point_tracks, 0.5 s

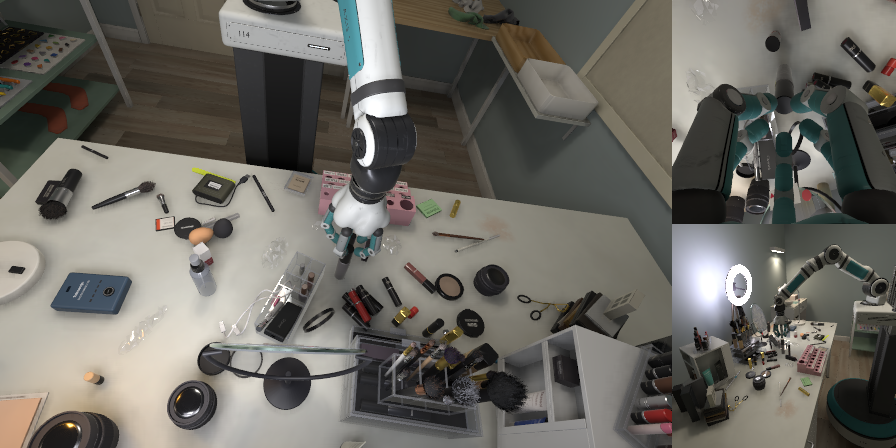R 29 34 616, -14 58 80, 10 81 -58, 32, tips 0 -24 147, 23 -8 146, 14 20 147, -14 19 146, -23 -8 147. Base. Camera 661, 14 -59 -80
0: (362.0, 201.8, 0.520)
1: (347.7, 229.4, 0.631)
2: (351.0, 251.6, 0.601)
3: (0.000, -0.024, 0.147)
4: (0.023, -0.008, 0.146)
5: (0.014, 0.020, 0.147)
6: (-0.014, 0.019, 0.146)
7: (-0.023, -0.008, 0.147)
base: (0.000, 0.000, 0.000)

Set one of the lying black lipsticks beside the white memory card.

0: (358.7, 215.0, 0.549)
1: (345.6, 239.2, 0.660)
2: (348.6, 260.9, 0.630)
3: (0.000, -0.025, 0.147)
5: (0.014, 0.020, 0.146)
6: (-0.015, 0.020, 0.146)
7: (-0.023, -0.008, 0.146)
